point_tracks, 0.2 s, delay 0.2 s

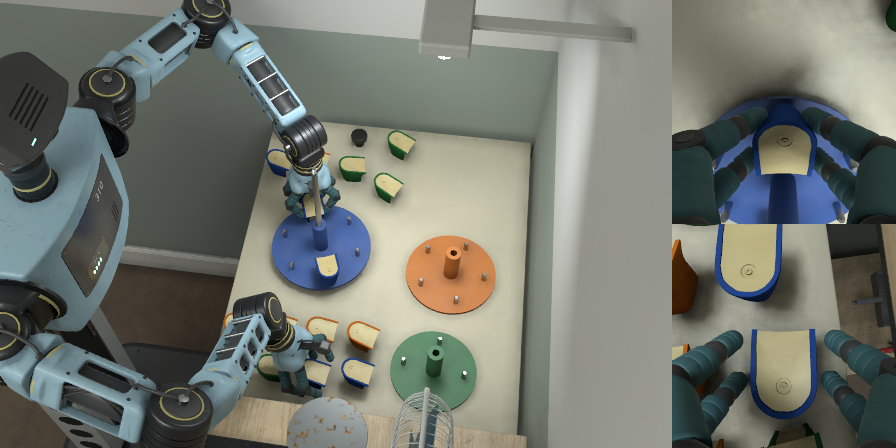R -40 284 1611, 43 59 69, -29 81 -51, 59, tips 19 -38 131, 19 38 131, -19 38 131, -19 -38 131. L -50 -43 1794, 4 55 83, 98 -20 8, 23, tips 19 20 129, 19 -19 129, -19 -26 130, -19 27 131. Base. Camera 1537, -4 -54 -84
0: (284.2, 341.6, 1.528)
1: (319.8, 354.0, 1.631)
2: (307.3, 391.7, 1.590)
3: (0.019, -0.038, 0.131)
4: (0.019, 0.038, 0.131)
5: (-0.019, 0.038, 0.131)
6: (-0.019, -0.038, 0.131)
10: (307.2, 168.4, 1.694)
11: (321.3, 200.8, 1.796)
12: (301.3, 204.9, 1.792)
13: (0.019, 0.020, 0.129)
14: (0.019, -0.019, 0.129)
15: (-0.019, -0.026, 0.130)
16: (-0.019, 0.027, 0.131)
base: (0.000, 0.000, 0.000)

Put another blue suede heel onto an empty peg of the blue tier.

0: (284.2, 341.4, 1.527)
1: (317.3, 361.7, 1.621)
2: (310.0, 383.4, 1.598)
3: (0.019, -0.019, 0.130)
4: (0.019, 0.016, 0.129)
5: (-0.019, 0.017, 0.129)
6: (-0.019, -0.017, 0.129)
10: (307.2, 166.8, 1.689)
11: (323.9, 198.8, 1.791)
12: (298.4, 204.0, 1.787)
13: (0.019, 0.029, 0.130)
14: (0.019, -0.029, 0.130)
15: (-0.019, -0.034, 0.131)
16: (-0.019, 0.035, 0.131)
